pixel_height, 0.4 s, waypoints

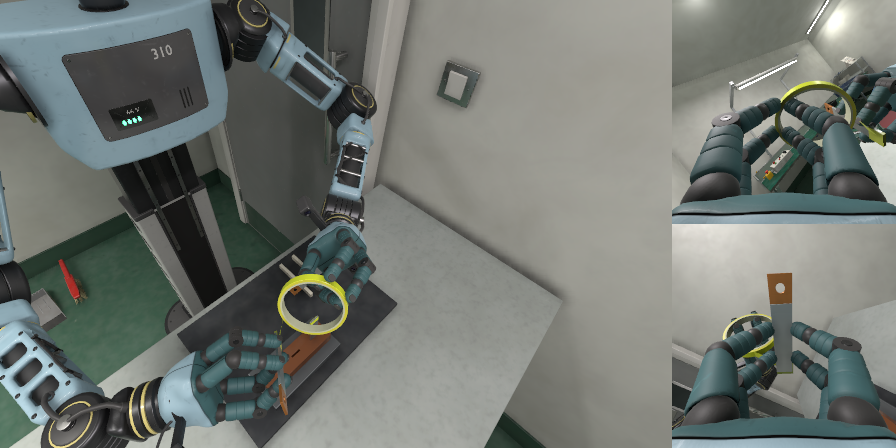R -48 420 138, 94 -15 31, 27 89 -37, 14, tips 19 -16 130, 19 14 129, -19 15 129, -19 -15 130. L 18 350 205, -7 -38 -92, -75 63 -20, 0, tips 18 7 130, 19 -10 130, -19 -12 132, -19 5 130. Base. Camera 730, 5 75 66, 100 -6 0

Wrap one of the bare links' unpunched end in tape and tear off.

R293373308500525500487t500516494i500472483m500471483r500530482 L284275386481491422499t501481490i498533476m498532481r498472480 B501501500
